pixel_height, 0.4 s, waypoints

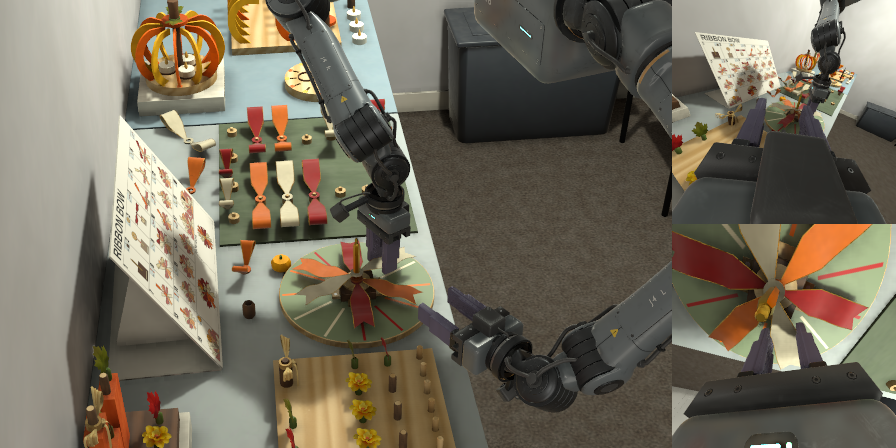R 63 1206 1494, -2 100 -2, -57 0 82, 34. L 137 1034 1169, -62 1 78, 78 1 62, 49. Base. Camera 1255, -1 60 80, 100 2 0

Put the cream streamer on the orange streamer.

R381263039499501501512 L440305221500500500500 B500500500
